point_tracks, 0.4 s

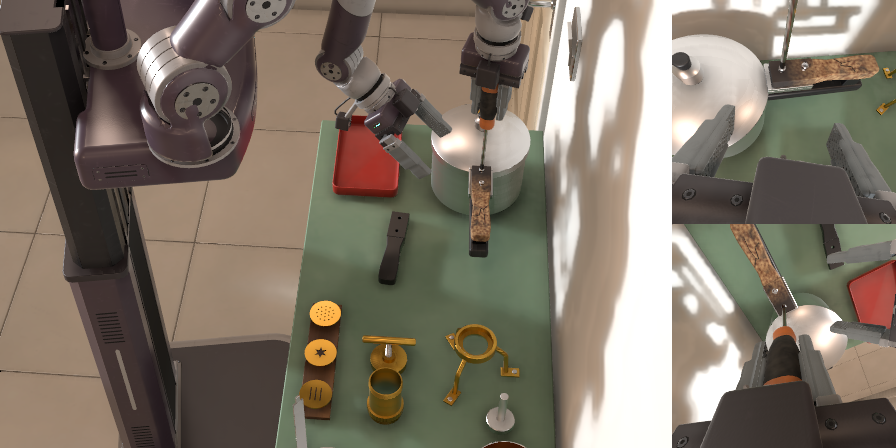R 244 -187 1781, 2 65 76, -93 -27 26, 30. L 161 -126 1887, 70 64 31, -39 71 -59, 94. Base. Camera 1534, -2 -65 -76
0: (494.9, 47.3, 1.690)
1: (503.7, 109.3, 1.774)
2: (473.4, 101.6, 1.787)
10: (381.8, 100.1, 1.850)
11: (418.9, 171.4, 1.854)
12: (441.9, 126.0, 1.921)
base: (0.000, 0.000, 0.000)

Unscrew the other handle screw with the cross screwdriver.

0: (493.8, 47.7, 1.691)
1: (497.5, 100.8, 1.789)
2: (477.1, 110.6, 1.775)
10: (382.0, 100.3, 1.850)
11: (419.1, 171.6, 1.854)
12: (442.1, 126.2, 1.921)
